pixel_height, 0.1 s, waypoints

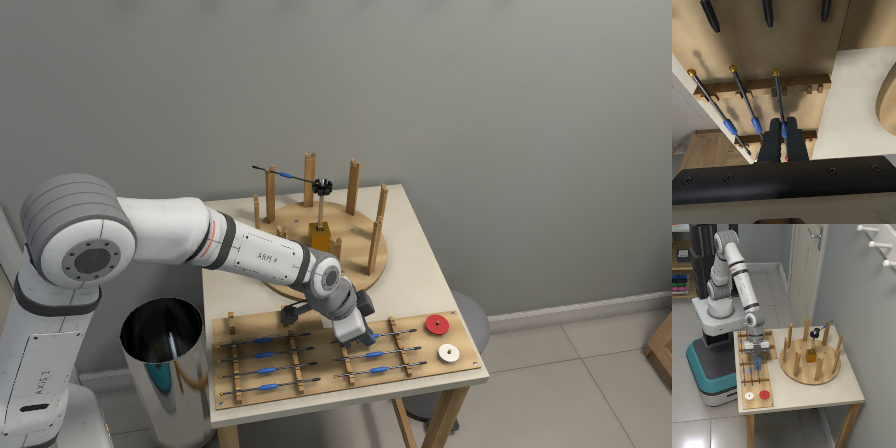R 112 851 606, 48 87 11, -21 0 98, 7. Camera 880, 4 69 73, 100 -6 0

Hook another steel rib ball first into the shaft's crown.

R368323066500500500493
